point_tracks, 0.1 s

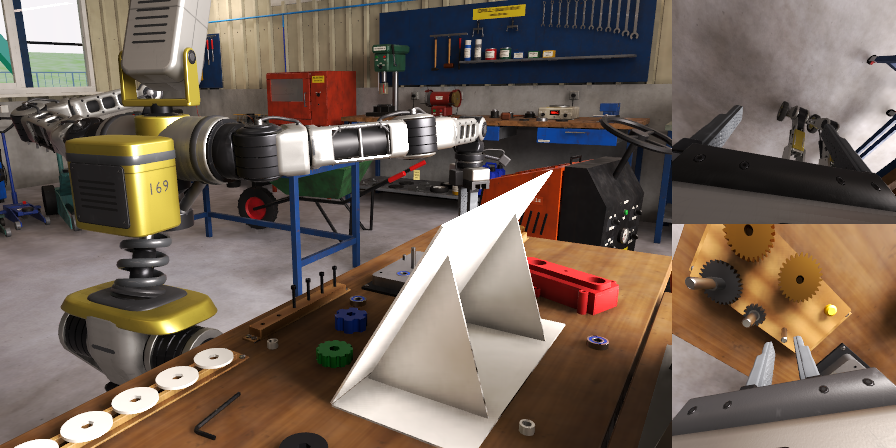R 320 -22 1353, 2 97 25, 29 24 -93, 28. L -482 -143 1507, 2 97 25, 95 5 -30, 110. Base. Camera 412, -2 -97 -25
0: (468.2, 165.2, 1.322)
1: (461.1, 211.9, 1.375)
2: (471.1, 216.3, 1.331)
10: (153.0, 125.6, 1.477)
11: (178.4, 170.9, 1.487)
12: (137.5, 169.7, 1.527)
base: (0.000, 0.000, 0.000)

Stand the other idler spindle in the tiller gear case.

0: (467.8, 168.5, 1.325)
1: (460.9, 215.1, 1.377)
2: (470.9, 219.4, 1.333)
